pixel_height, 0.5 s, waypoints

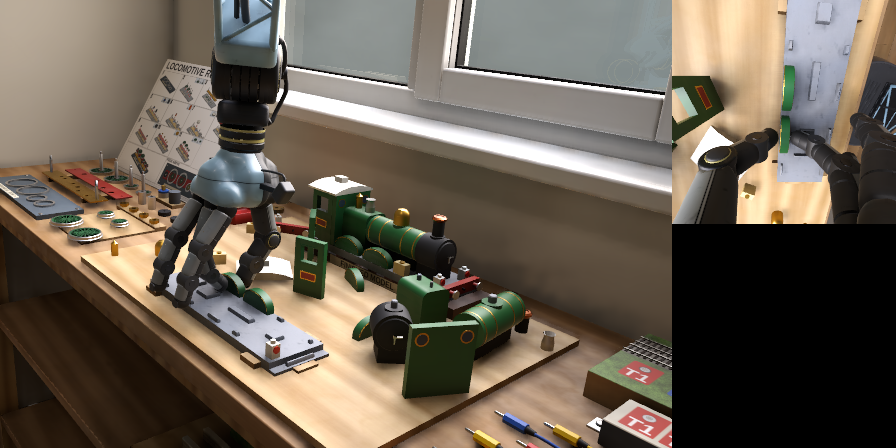R -120 350 840, -4 100 -4, -74 -5 -67, 15, tips 0 -20 176, 30 95 176, 0 19 178, -30 95 176. Camera 397, 2 30 95, 100 -7 0

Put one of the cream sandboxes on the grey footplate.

R231263060500509500510t500494500i500529482m500504500r500529482
